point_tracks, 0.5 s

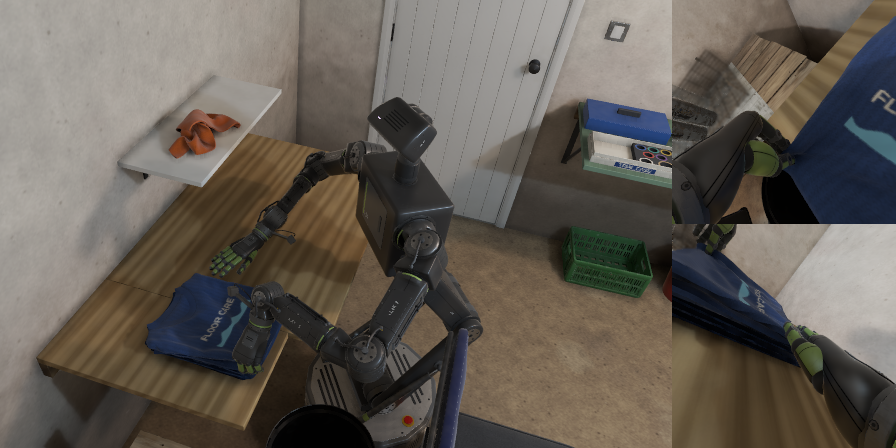R -314 164 1787, -36 88 30, -54 7 -84, 30, tips 55 104 74, 27 143 97, 4 154 102, -18 145 97, -40 123 85. L -231 371 1477, 2 66 75, 50 -66 56, 0, tips 16 -38 125, 22 -52 126, 6 -51 126, -13 -47 121, -28 -49 109. Base. Camera 1327, 7 -76 -65
0: (249.1, 241.5, 1.751)
1: (242.6, 272.9, 1.808)
2: (232.0, 275.1, 1.766)
3: (0.055, 0.104, 0.074)
4: (0.027, 0.143, 0.097)
5: (0.004, 0.154, 0.102)
6: (-0.018, 0.145, 0.097)
7: (-0.040, 0.123, 0.085)
10: (241.6, 339.8, 1.387)
11: (250.6, 359.2, 1.483)
12: (246.2, 365.2, 1.472)
13: (0.016, -0.038, 0.125)
14: (0.022, -0.052, 0.126)
15: (0.006, -0.051, 0.126)
16: (-0.013, -0.047, 0.121)
17: (-0.028, -0.049, 0.109)
base: (0.000, 0.000, 0.000)

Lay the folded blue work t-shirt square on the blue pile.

0: (249.1, 241.5, 1.751)
1: (242.6, 272.9, 1.808)
2: (232.1, 275.1, 1.766)
5: (0.004, 0.153, 0.102)
6: (-0.017, 0.145, 0.098)
7: (-0.040, 0.124, 0.084)
10: (240.7, 341.0, 1.384)
11: (249.7, 360.3, 1.480)
12: (245.2, 366.5, 1.469)
13: (0.022, -0.086, 0.096)
14: (0.018, -0.023, 0.111)
15: (0.005, -0.038, 0.118)
16: (-0.013, -0.047, 0.122)
17: (-0.028, -0.048, 0.109)
